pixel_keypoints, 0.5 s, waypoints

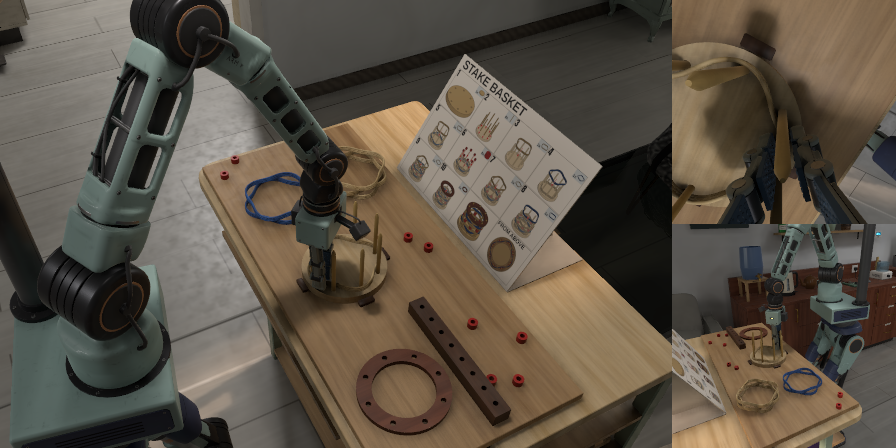R -27 96 1304, -1 72 70, -35 65 -67, 16. Base. Camera 1874, 0 -71 -70

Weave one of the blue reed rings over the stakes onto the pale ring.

R485481475
